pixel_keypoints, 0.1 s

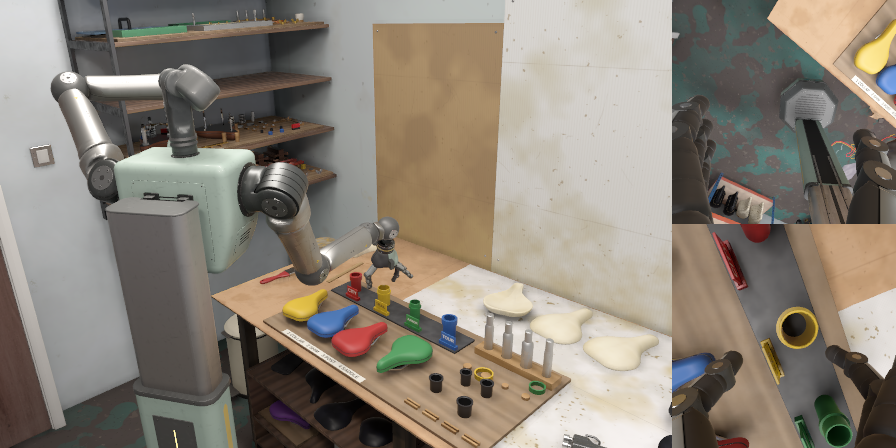R 162 202 2033, -3 81 59, 92 -21 34, 77, tips 0 -48 145, 23 102 129, 0 47 146, -23 102 129. L -490 -155 1898, 5 93 36, 95 6 -29, 126, tips 0 76 145, 23 -74 147, 0 -74 147, -23 -74 147. Base. Camera 1059, -5 -93 -36

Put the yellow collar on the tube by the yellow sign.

R554549487538597481563583490t500500500i500500500m500500500r500499501 L346375500371430500332427500 B500500500
